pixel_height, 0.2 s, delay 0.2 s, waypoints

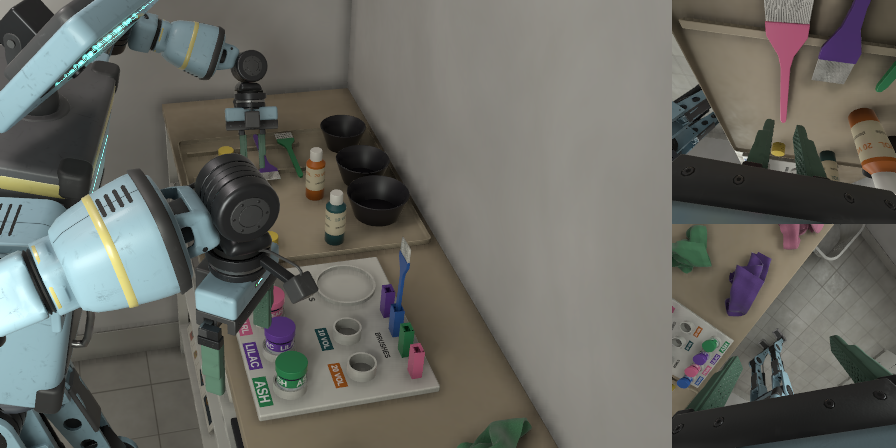R -77 753 806, 0 100 0, -37 0 -93, 110. L -132 1109 1779, 8 88 -47, 99 -1 15, 25. Base. Camera 1194, 3 58 81, 100 -4 0

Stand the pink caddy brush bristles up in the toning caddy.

R239348441500499499500 L243158063486482497500 B500501500
